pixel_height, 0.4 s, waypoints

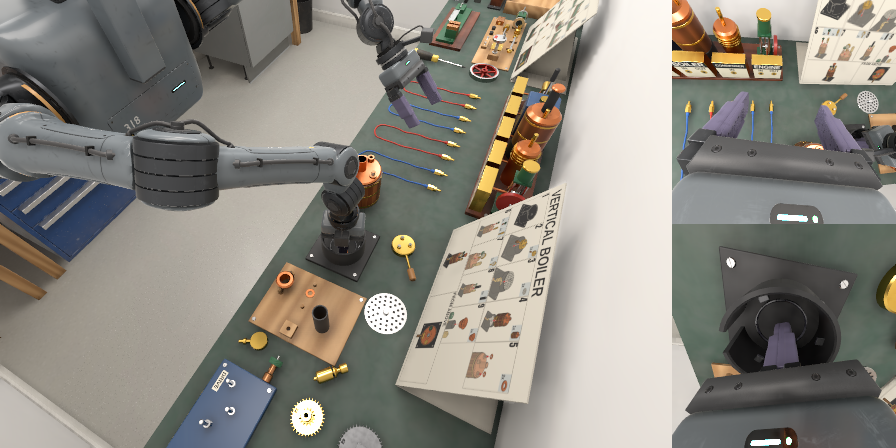R 1 754 449, 0 100 0, 99 0 -11, 0. L 190 519 675, 56 71 -42, -60 0 -80, 94. Base. Camera 779, -2 82 57, 100 2 0

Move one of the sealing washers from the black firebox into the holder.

R343246024500500500528 L423109259 B500500500
